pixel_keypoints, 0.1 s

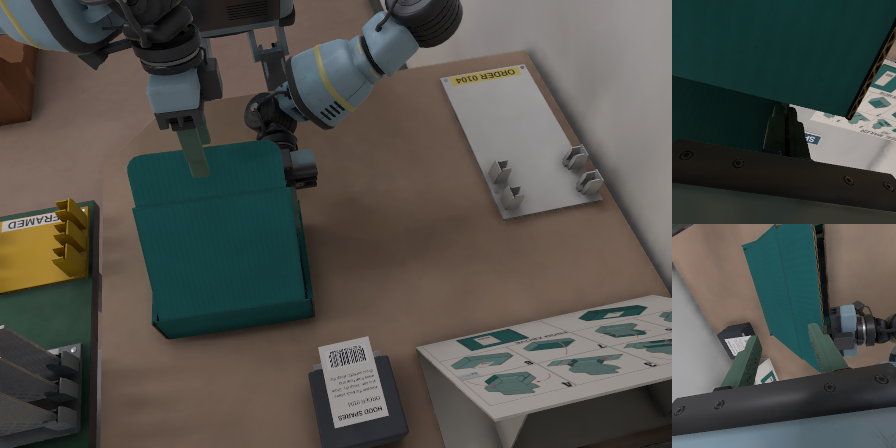R -170 -92 622, 5 69 72, -16 -71 69, 56. L -69 1 780, 21 89 -41, 97 -16 15, 2. Base. Camera 799, 0 -50 -87

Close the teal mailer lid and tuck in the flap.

R341277526366432523368378522 L443406500461499499451501500 B500500500
